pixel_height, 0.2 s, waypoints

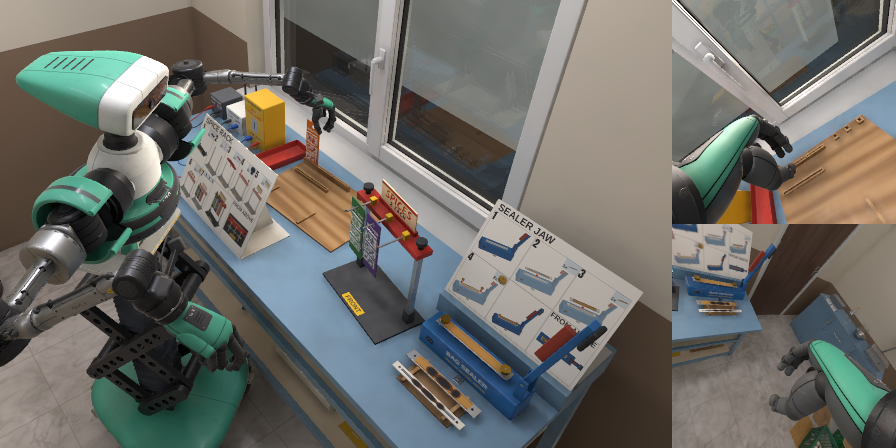R -169 856 605, 0 100 -1, 98 0 -22, 38, tips 15 21 124, 23 73 126, 6 73 125, -10 40 66, -21 39 59. L 4 1036 1622, 3 100 -4, -76 0 -65, 15, tips 15 -32 124, 23 -62 125, 6 -62 125, -10 -41 66, -21 -39 60. Base. Camera 1317, 3 66 75, 100 -4 0

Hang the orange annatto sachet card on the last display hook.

R216357461t500500500m500501500r500500500l501500499 L318123263499497501499t500500500i500501500m500500500r500500499l500500500
